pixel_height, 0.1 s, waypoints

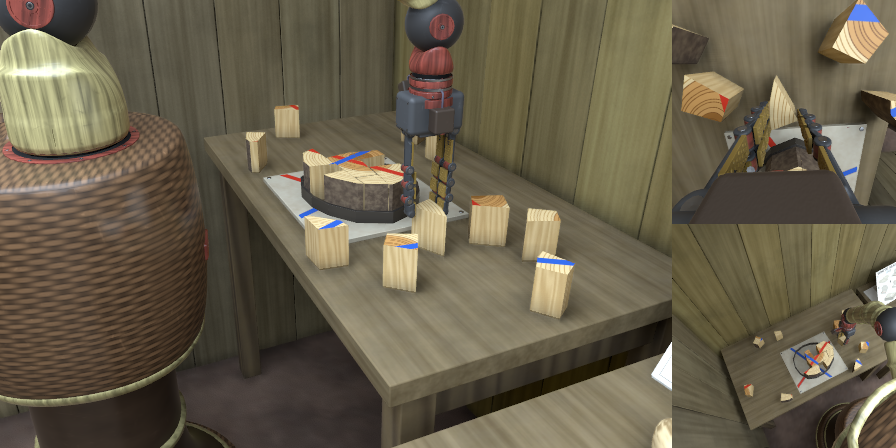R 137 419 921, 0 100 0, -93 0 -37, 39. Base. Camera 497, -1 44 90, 100 1 0

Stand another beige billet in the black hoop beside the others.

R424191093500499500496 B501500500
